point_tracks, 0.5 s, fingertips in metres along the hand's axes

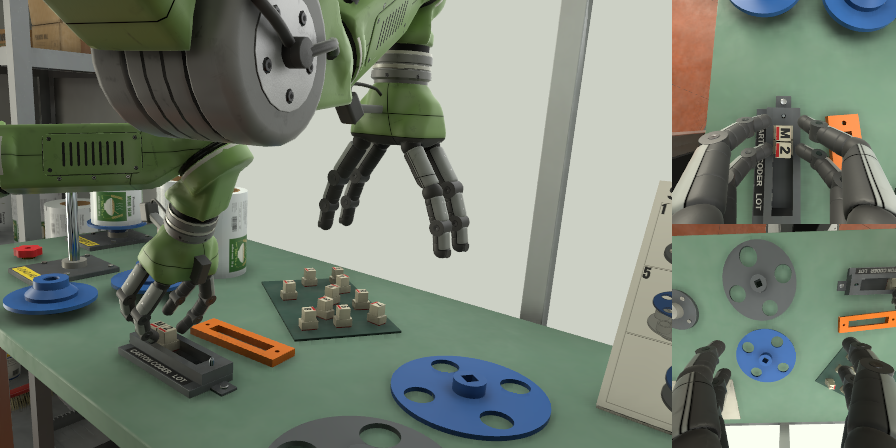R 57 4 580, -5 98 21, -76 -18 63, 126, tips 18 -74 147, 18 74 147, -18 74 147, -18 -74 147. L -231 127 722, -36 81 46, 65 -13 75, 29, tips 18 22 147, 18 -22 146, -18 -21 146, -18 22 146. Base. Camera 335, 5 -98 -21
0: (397.3, 111.7, 0.555)
1: (449.8, 240.4, 0.534)
2: (336.0, 215.5, 0.626)
3 thumb: (0.018, -0.074, 0.147)
4 index: (0.018, 0.074, 0.147)
5 middle: (-0.018, 0.074, 0.147)
6 ring: (-0.018, -0.074, 0.147)
10: (181.5, 247.7, 0.666)
11: (176.2, 314.4, 0.740)
12: (143.4, 324.1, 0.704)
13 thumb: (0.018, 0.022, 0.147)
14 index: (0.018, -0.022, 0.146)
15 middle: (-0.018, -0.021, 0.146)
16 ring: (-0.018, 0.022, 0.146)
base: (0.000, 0.000, 0.000)

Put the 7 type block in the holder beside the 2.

0: (397.4, 111.8, 0.555)
1: (449.9, 240.4, 0.534)
2: (336.2, 215.5, 0.626)
10: (194.5, 223.0, 0.666)
11: (192.5, 291.9, 0.742)
12: (158.7, 299.4, 0.709)
15 middle: (-0.018, -0.022, 0.146)
